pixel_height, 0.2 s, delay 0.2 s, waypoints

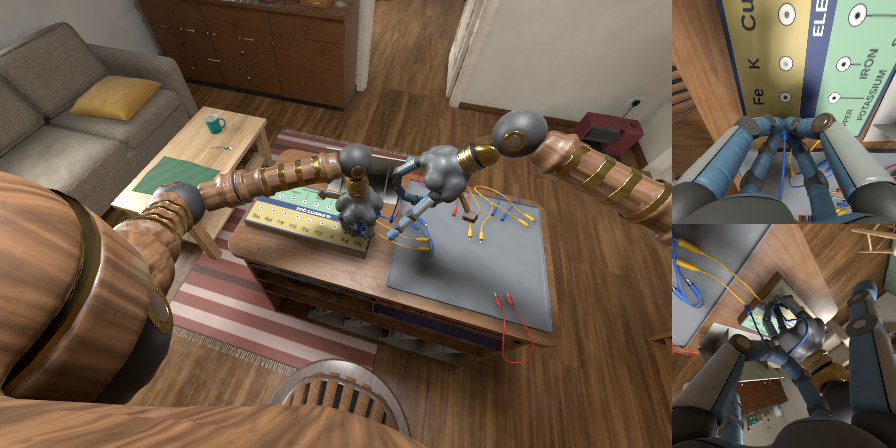R 165 556 456, -55 82 18, -78 -58 25, 0, tips 0 -6 164, 124 0 174, 0 8 164, -129 0 171. L 79 747 474, 12 99 -5, -46 10 88, 5, tips 0 13 177, 11 -1 178, 0 -12 177, -13 0 178. Base. Camera 812, 0 83 55, 100 0 0

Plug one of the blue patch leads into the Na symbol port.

R401195255500500499501t500507494i506500497m500489492r500500500 L360231056500500500495t500476483i463501471m500535473r536500472 B500500500
